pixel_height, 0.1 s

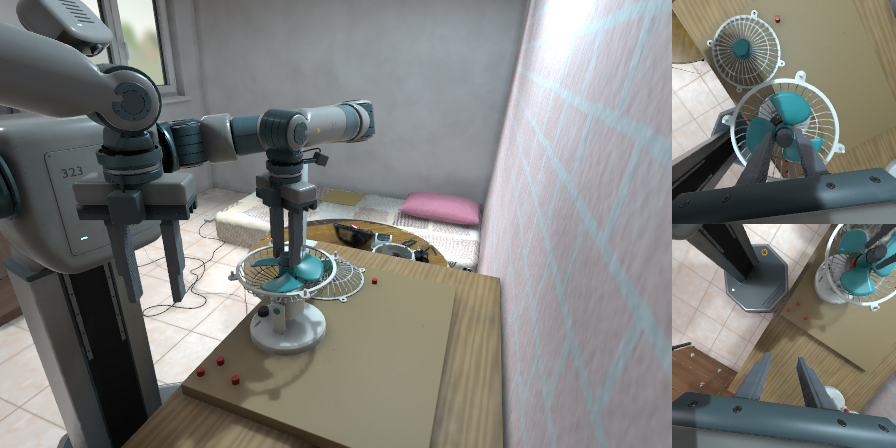R -242 314 450, 0 100 0, 100 0 7, 48. L -91 392 701, 0 100 0, 73 0 -68, 40. Base. Camera 611, 1 41 91, 100 -3 0

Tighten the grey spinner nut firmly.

R156290296 L286254219500514499460 B500500500
